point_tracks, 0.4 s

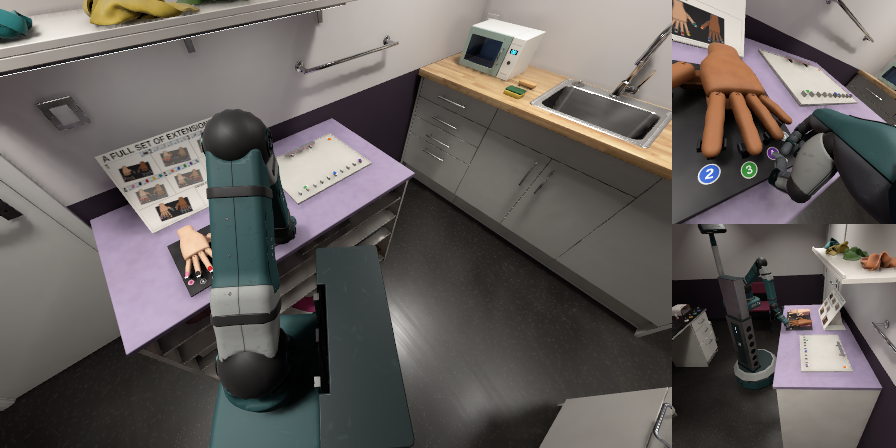R -190 45 950, -23 56 80, 23 -76 60, 0, tips 18 34 106, 19 54 108, 6 44 69. Base. Head -94 52. Camera 781, 0 -62 -78
0: (286.3, 216.2, 0.855)
1: (283.0, 237.2, 0.944)
2: (284.9, 232.9, 0.956)
3: (0.018, 0.034, 0.106)
4: (0.019, 0.054, 0.108)
5: (0.006, 0.044, 0.069)
base: (0.000, 0.000, 0.000)
head: (-1.637, 0.901)

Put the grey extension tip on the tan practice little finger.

0: (285.9, 214.1, 0.846)
1: (282.5, 235.5, 0.936)
2: (284.4, 231.1, 0.948)
4: (0.019, 0.052, 0.107)
5: (0.006, 0.044, 0.068)
